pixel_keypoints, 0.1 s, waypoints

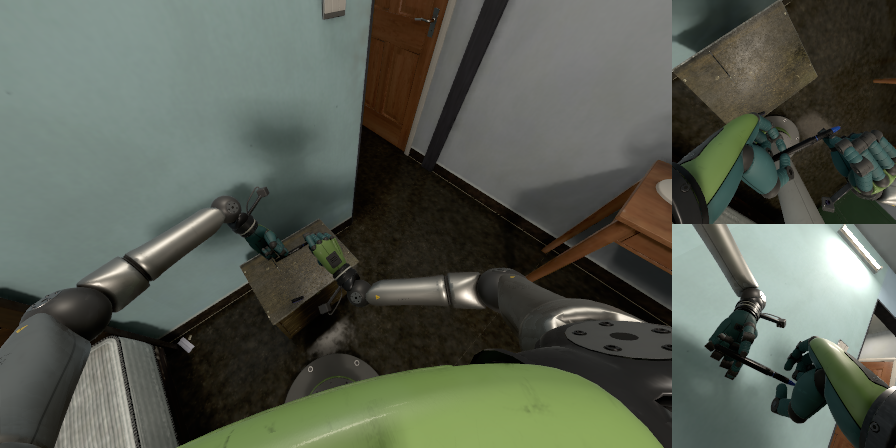R -89 54 703, -58 -36 73, -29 -74 -61, 11, tips 17 28 106, 17 66 108, 7 43 74, -10 40 66, -21 39 59. L -145 101 688, 73 68 -6, 7 -16 -98, 0, tips 18 -37 107, 19 -56 108, 6 -45 62, -10 -43 56, -22 -42 51. Camera 949, 0 -59 -81

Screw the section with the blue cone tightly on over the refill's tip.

R491551504472527500469520508t500503500i501492500m500500499r500500500l500499499 L424508499452547493452547507t501494498i501507495m500500500r500500500l500500500
